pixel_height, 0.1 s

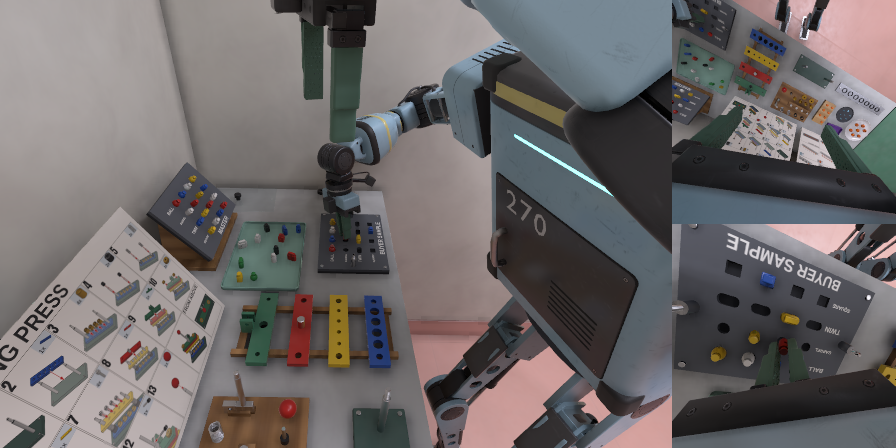R 38 590 786, 14 98 -14, 50 -19 -84, 12. L -7 109 348, 0 100 0, 25 0 -97, 110. Base. Camera 632, 1 58 81, 100 -2 0

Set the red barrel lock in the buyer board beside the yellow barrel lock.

R343233035499498500488 L325104523
